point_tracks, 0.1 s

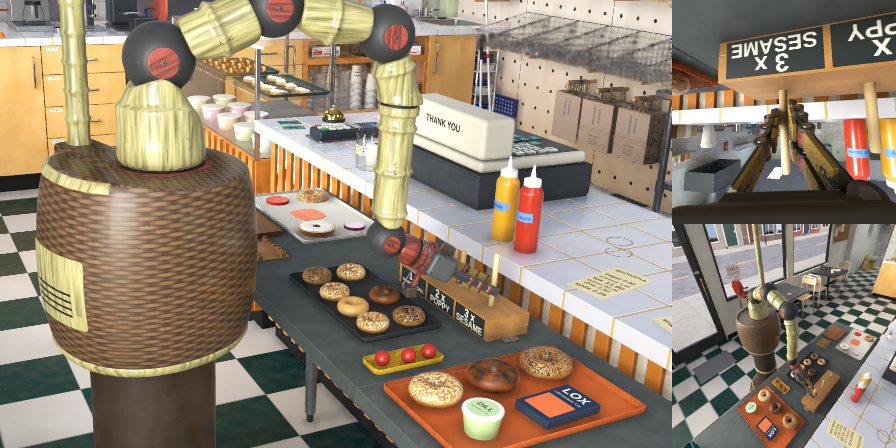R 333 139 1913, 83 39 39, -28 -31 91, 11. Base. Camera 1674, 4 -94 -33
0: (444.7, 266.1, 1.866)
1: (491.0, 289.4, 1.899)
2: (484.7, 284.0, 1.927)
base: (0.000, 0.000, 0.000)

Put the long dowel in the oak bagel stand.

0: (444.7, 266.6, 1.867)
1: (492.3, 291.7, 1.893)
2: (483.0, 283.6, 1.935)
